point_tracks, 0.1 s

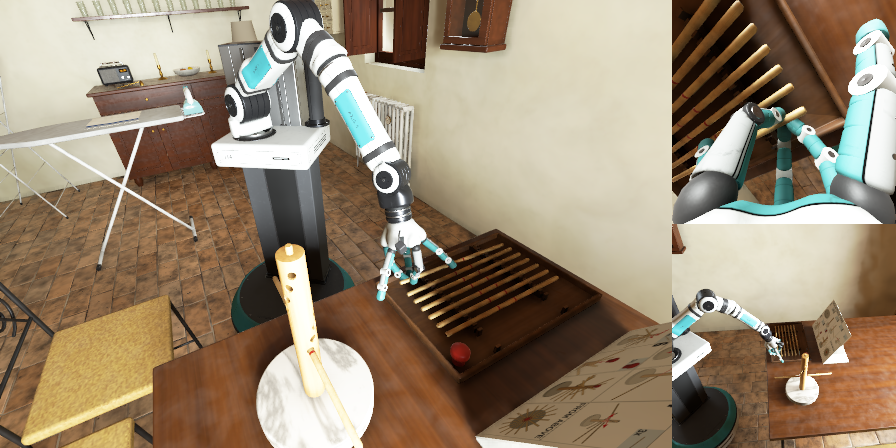R 179 130 784, 22 94 25, -39 -15 91, 5, tips 0 -11 146, 103 -33 137, 6 9 146, -6 9 146, -102 -33 138. Base. Camera 589, -7 -83 -55
0: (400.6, 230.2, 0.754)
1: (412.2, 278.1, 0.773)
2: (405.9, 274.9, 0.796)
3: (0.000, -0.011, 0.146)
4: (0.103, -0.033, 0.137)
5: (0.006, 0.009, 0.146)
6: (-0.006, 0.009, 0.146)
7: (-0.102, -0.033, 0.138)
base: (0.000, 0.000, 0.000)

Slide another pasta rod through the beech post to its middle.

0: (400.4, 222.6, 0.744)
1: (412.9, 271.6, 0.760)
2: (405.1, 267.9, 0.789)
3: (0.000, 0.014, 0.127)
4: (0.096, -0.031, 0.141)
5: (-0.007, -0.010, 0.130)
6: (0.008, -0.011, 0.130)
7: (-0.096, -0.031, 0.142)
